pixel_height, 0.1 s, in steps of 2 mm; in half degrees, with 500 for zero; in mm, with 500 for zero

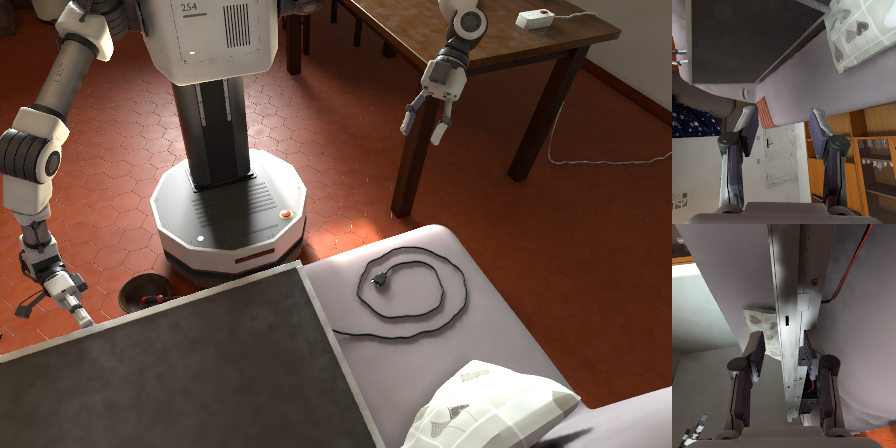R -503 975 557, 69 15 -70, -7 99 14, 40. L 204 539 757, -36 66 -65, 83 -10 -55, 53. Camera 1465, 5 73 68, 100 -7 0

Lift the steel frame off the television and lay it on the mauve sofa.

R087326245500500500500 L420131463
